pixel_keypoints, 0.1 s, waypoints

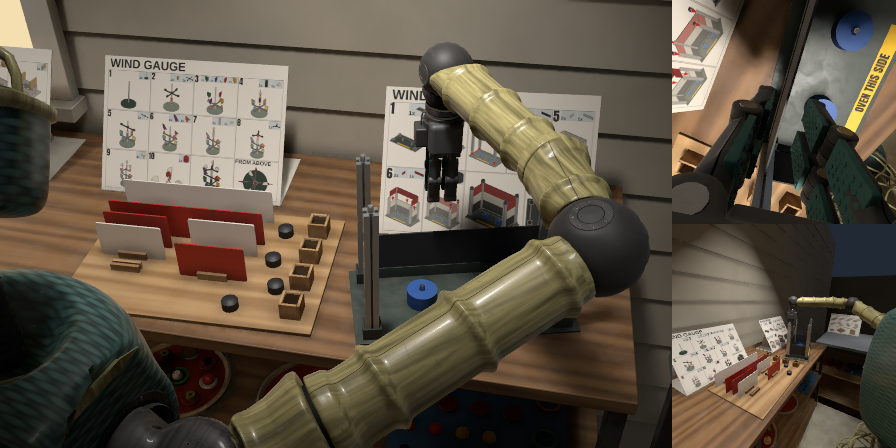R 188 -67 1453, 4 80 60, 3 60 -80, 26. Base. Camera 1040, -3 -79 -61

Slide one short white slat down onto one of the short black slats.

R587321484584400485588422485 B501500499
